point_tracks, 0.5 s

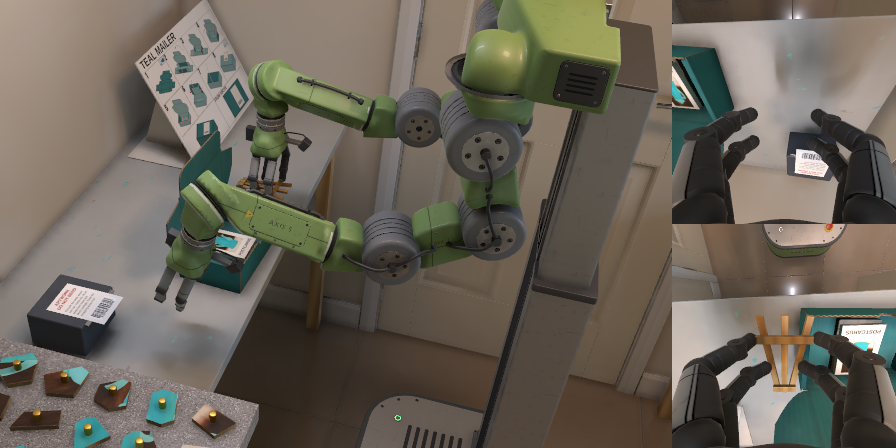R -148 -89 1798, -7 79 61, -28 57 -77, 60, tips 19 -37 146, 18 40 146, -18 24 144, -18 -23 144. L -282 112 1487, -33 60 73, -31 66 -68, 59, tips 19 37 147, 18 -38 147, -18 -37 147, -18 38 146. Base. Camera 1135, 7 -79 -61
0: (269.3, 136.0, 1.725)
1: (274.1, 173.0, 1.829)
2: (261.5, 192.5, 1.767)
3: (0.019, -0.037, 0.146)
4: (0.018, 0.040, 0.146)
5: (-0.018, 0.024, 0.144)
6: (-0.018, -0.023, 0.144)
10: (192.9, 246.5, 1.399)
11: (170.1, 300.3, 1.461)
12: (189.3, 269.2, 1.514)
13: (0.019, 0.037, 0.147)
14: (0.018, -0.038, 0.147)
15: (-0.018, -0.037, 0.147)
16: (-0.018, 0.038, 0.146)
base: (0.000, 0.000, 0.000)

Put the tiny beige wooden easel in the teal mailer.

0: (245.2, 163.8, 1.642)
1: (250.5, 203.3, 1.740)
2: (238.6, 220.5, 1.689)
3: (0.019, -0.023, 0.143)
4: (0.018, 0.019, 0.142)
5: (-0.018, 0.020, 0.143)
6: (-0.018, -0.020, 0.143)
10: (192.7, 246.8, 1.399)
11: (169.9, 300.5, 1.460)
12: (189.2, 269.3, 1.514)
14: (0.018, -0.037, 0.147)
15: (-0.018, -0.038, 0.147)
